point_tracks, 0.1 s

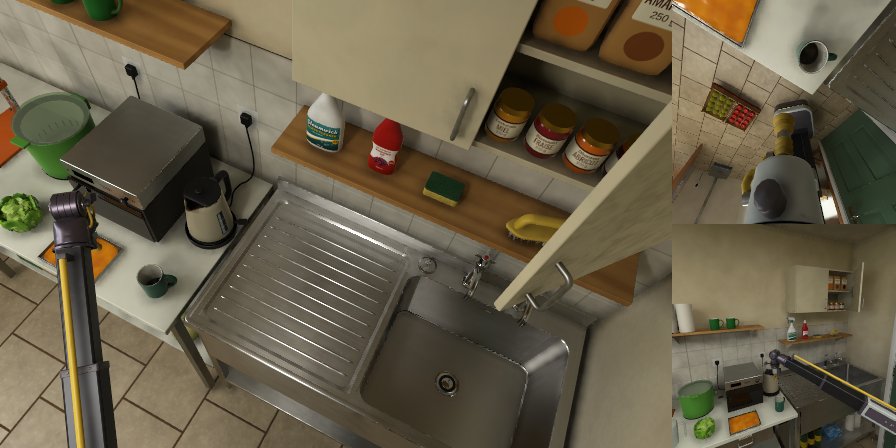R -639 64 1271, -7 54 84, 94 -23 23, 40. Camera 1465, 7 -54 -84
0: (79.6, 222.4, 1.170)
1: (84.6, 249.5, 1.264)
2: (108.3, 244.0, 1.278)

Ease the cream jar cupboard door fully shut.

0: (76.2, 217.2, 1.151)
1: (81.5, 245.0, 1.244)
2: (105.7, 239.5, 1.258)
